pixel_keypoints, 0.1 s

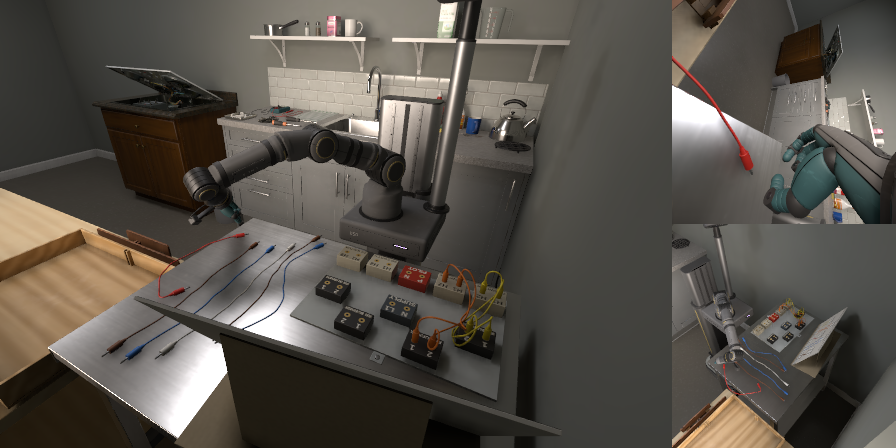R -274 -9 968, 48 65 59, -38 -45 81, 11, tips 14 23 90, 15 56 92, 5 36 62. Base. Camera 621, 1 -87 -49

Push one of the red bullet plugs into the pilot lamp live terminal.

R377455507407503503405494510t500500500i499500499m500500500 B500500500
